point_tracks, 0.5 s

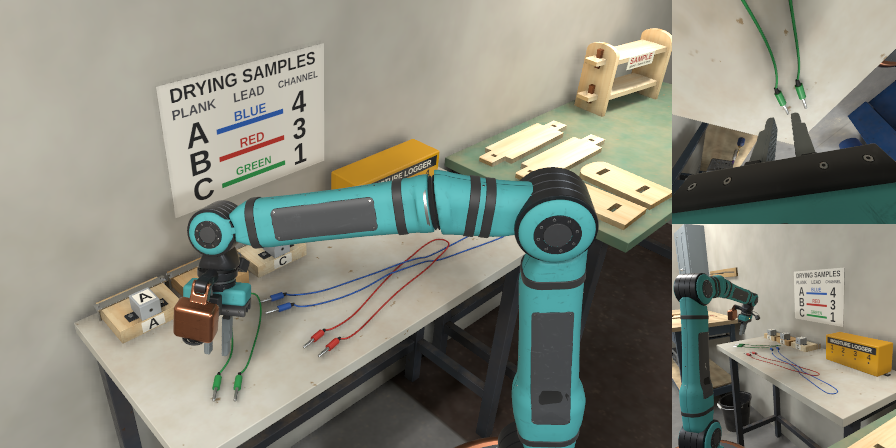R -215 222 1177, -5 96 26, 99 9 -11, 21. Camera 919, 1 -84 -55
0: (216.6, 283.6, 1.145)
1: (205.1, 344.8, 1.179)
2: (227.3, 347.2, 1.174)

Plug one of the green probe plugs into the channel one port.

0: (211.6, 298.5, 1.155)
1: (202.8, 360.6, 1.184)
2: (225.5, 360.7, 1.184)
